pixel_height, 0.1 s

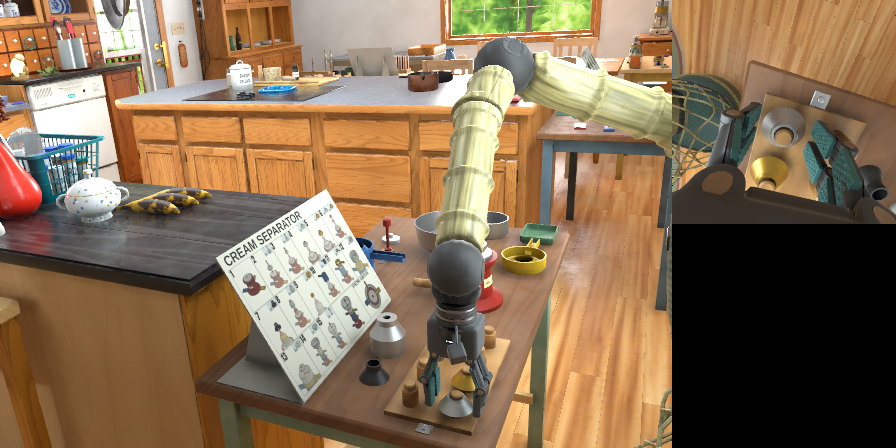R 155 622 861, 0 100 1, -90 -1 44, 66. Base. Camera 668, -2 34 94, 100 7 0

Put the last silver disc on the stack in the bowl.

R455399037500500500500 B500500500
